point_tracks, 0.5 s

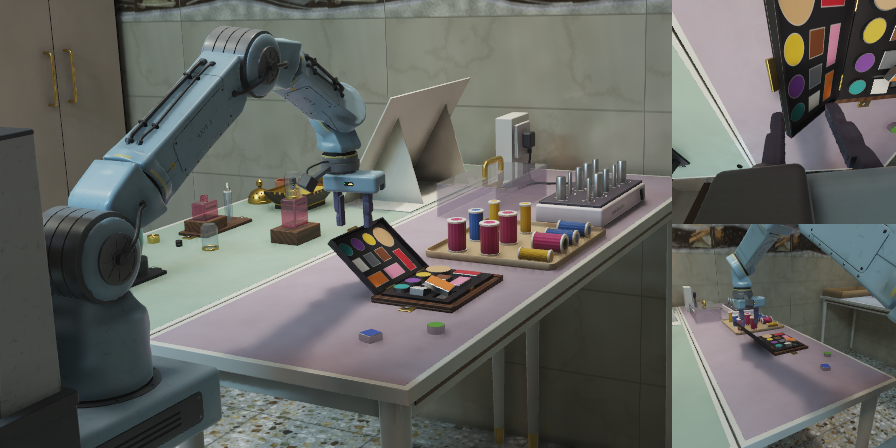R 14 -9 1995, 6 97 25, 90 6 -44, 42. Camera 1375, -5 -97 -23
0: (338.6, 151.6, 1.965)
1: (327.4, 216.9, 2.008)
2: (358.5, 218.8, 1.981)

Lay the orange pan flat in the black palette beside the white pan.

0: (359.8, 153.1, 1.924)
1: (351.8, 220.2, 1.964)
2: (380.5, 218.4, 1.958)
